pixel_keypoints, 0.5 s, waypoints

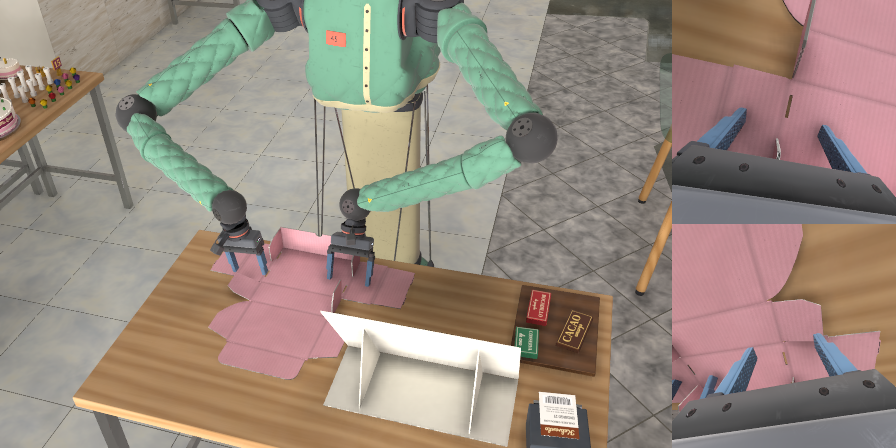R -237 121 1975, 18 79 59, -93 -7 37, 80. L 35 149 1993, -9 97 23, -94 -15 30, 100. Base. Camera 1346, -6 -79 -61

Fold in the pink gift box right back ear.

R378538510418573505392581513 L516522505490577504534590503 B500500501
